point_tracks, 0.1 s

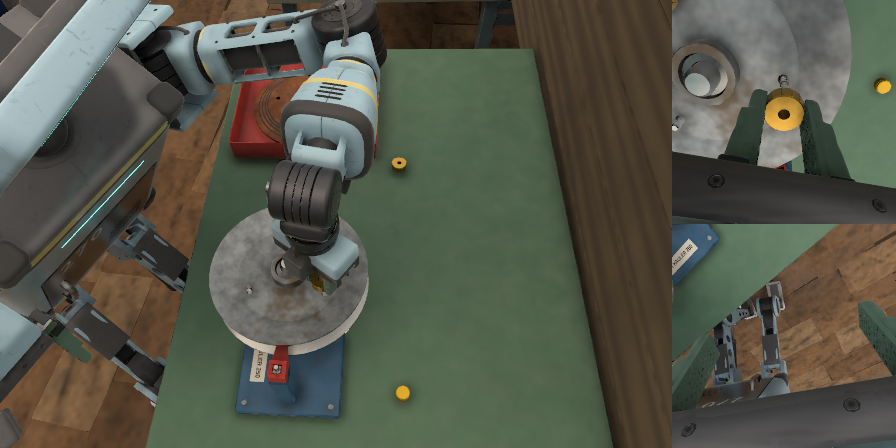R -299 179 534, 6 55 84, -49 74 -45, 110. L -22 80 784, 6 55 84, 77 50 -38, 27. Base. Camera 882, -6 -55 -84
0: (-44.4, 363.4, 0.434)
1: (80.1, 347.6, 0.564)
2: (-17.7, 465.3, 0.505)
10: (312.2, 234.4, 0.683)
11: (332.5, 286.8, 0.775)
12: (307.8, 269.2, 0.793)
base: (0.000, 0.000, 0.000)

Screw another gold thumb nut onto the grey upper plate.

0: (-43.8, 362.9, 0.434)
1: (80.4, 347.3, 0.564)
2: (-17.3, 464.9, 0.505)
10: (315.6, 241.2, 0.705)
11: (328.0, 286.6, 0.801)
12: (317.4, 279.0, 0.809)
